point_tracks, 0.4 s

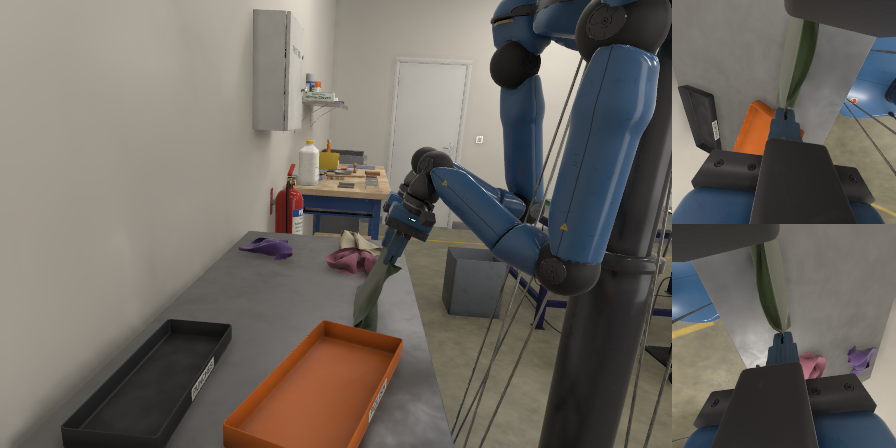R 132 47 1087, -40 88 25, -91 -41 -2, 2. L 121 80 953, -40 88 25, 91 41 2, 2. Base. Camera 469, 5 -97 -24
0: (407.1, 199.3, 1.057)
1: (390.4, 243.0, 1.087)
2: (382.6, 239.5, 1.087)
10: (412.8, 211.0, 0.923)
11: (393.4, 260.4, 0.953)
12: (384.4, 256.4, 0.952)
base: (0.000, 0.000, 0.000)

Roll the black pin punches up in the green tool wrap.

0: (413.2, 203.2, 1.058)
1: (398.3, 247.3, 1.089)
2: (390.5, 244.2, 1.089)
10: (419.7, 215.9, 0.924)
11: (402.0, 265.6, 0.954)
12: (393.8, 262.3, 0.954)
